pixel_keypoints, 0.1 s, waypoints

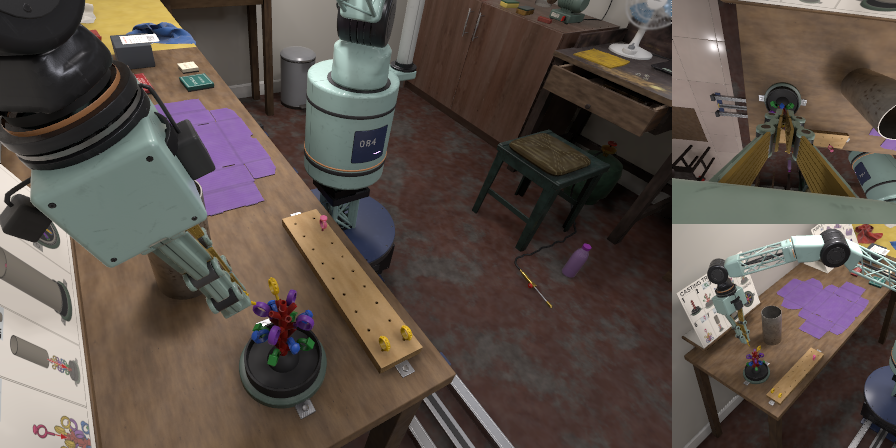R -123 80 457, 20 62 76, -46 -63 63, 6. Base. Camera 579, 8 -74 -67

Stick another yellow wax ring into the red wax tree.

R356536538409629537404610528 B500500500
